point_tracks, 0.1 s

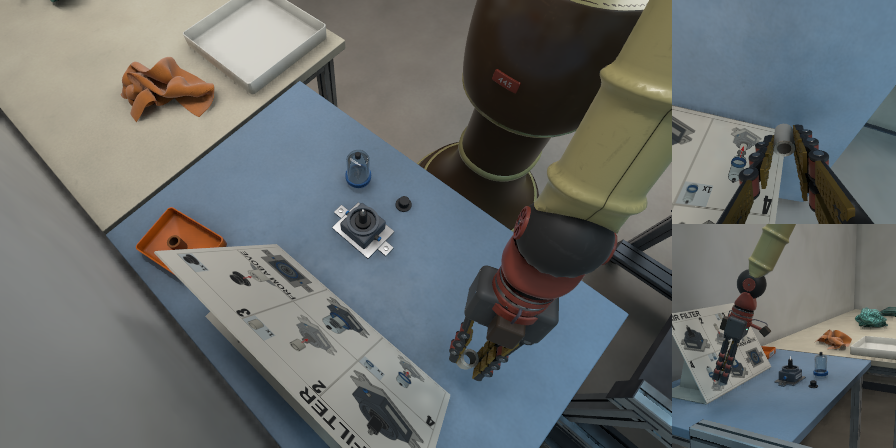R 201 199 575, -7 68 73, 92 33 -22, 25. Base. Camera 717, -6 -42 -90
0: (499.6, 315.4, 0.487)
1: (454.1, 349.6, 0.579)
2: (484.1, 361.7, 0.570)
base: (0.000, 0.000, 0.000)

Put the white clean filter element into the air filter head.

0: (498.7, 290.2, 0.455)
1: (458.6, 333.5, 0.546)
2: (472.7, 339.4, 0.541)
